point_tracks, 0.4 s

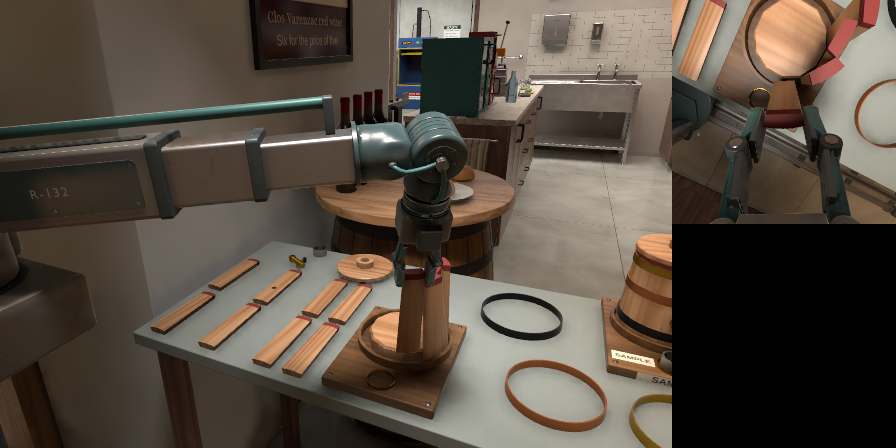R 124 80 730, -1 78 63, 100 -5 7, 35. Base. Camera 557, -2 -93 -36
0: (422.8, 213.2, 0.655)
1: (396.1, 274.4, 0.728)
2: (430.5, 272.4, 0.732)
base: (0.000, 0.000, 0.000)

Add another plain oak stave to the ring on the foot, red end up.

0: (427.3, 218.7, 0.661)
1: (403.2, 278.6, 0.734)
2: (431.6, 277.0, 0.737)
